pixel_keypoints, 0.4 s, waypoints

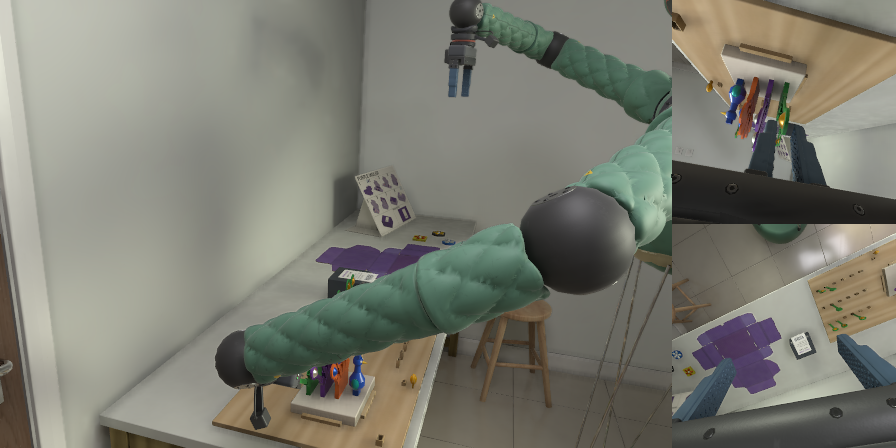R 341 -364 1454, -3 96 27, -49 22 -84, 110. L -91 285 992, 24 37 90, -95 -11 30, 17. Camera 688, 3 -96 -26

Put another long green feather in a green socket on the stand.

R625235500628303500614303500 L425709488438718490459724488
